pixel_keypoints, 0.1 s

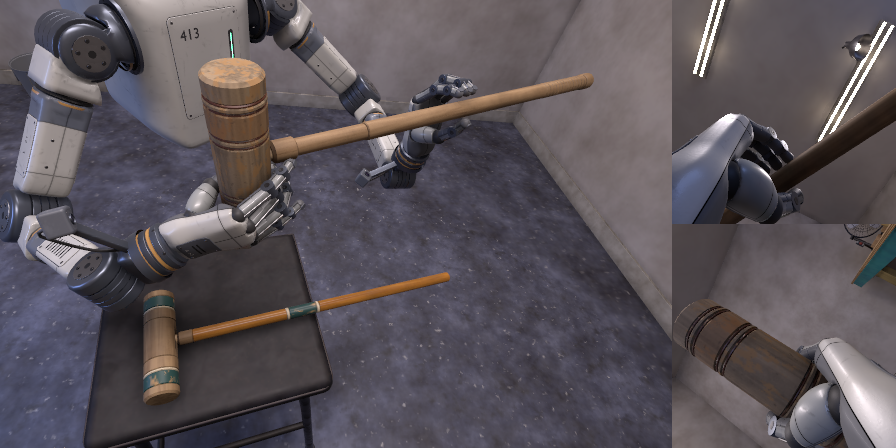R -98 -74 432, 42 -82 38, 88 26 -40, 34, tips 15 27 123, 20 94 126, 4 59 124, -12 74 122, -28 103 103. L 186 -173 527, 48 12 -87, 21 95 25, 29, tips 15 -25 125, 21 -69 126, 4 -69 125, -12 -70 121, -27 -71 109. Camera 1245, 12 -67 -73

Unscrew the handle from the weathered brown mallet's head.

R366530500409403492433412505t499516495i502493501m500491497r500500500 L570344500624348498620306502t500495500i500506500m500505500r500505500l500505500
